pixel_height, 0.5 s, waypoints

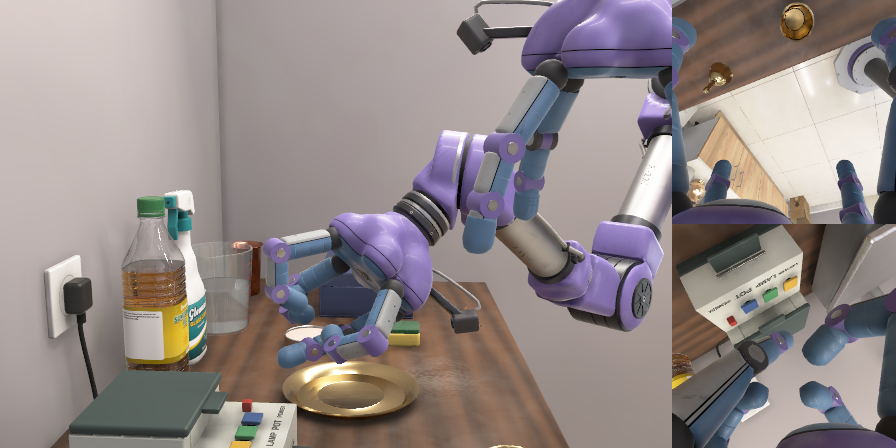R -46 255 686, -70 65 -31, -58 -76 -30, 15, tips 0 0 179, 34 0 132, 0 35 132, -35 0 132. L 207 94 529, 0 100 0, -32 0 95, 195, tips 0 110 179, 110 0 179, 0 -110 179, -110 0 179. Camera 410, 0 18 98, 100 0 0

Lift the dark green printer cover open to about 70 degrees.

R289361149497512496499t500500500i500500500m500500500r500500500 L606221316500500500500
